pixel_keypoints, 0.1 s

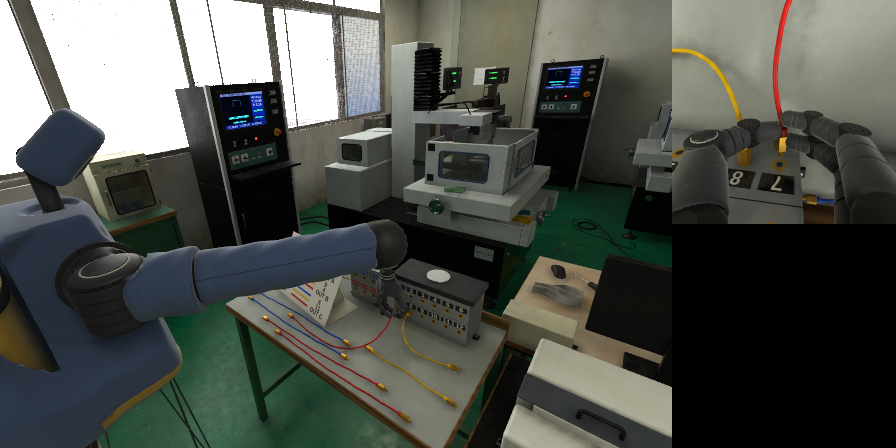R 229 371 1322, 16 91 38, -74 -14 65, 2, tips 0 -15 159, 15 5 161, -15 13 161. Base. Camera 1787, -7 -91 -40

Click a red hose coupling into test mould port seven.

R553596501557633504555632499t500509495i500491495m500492496 B500500500
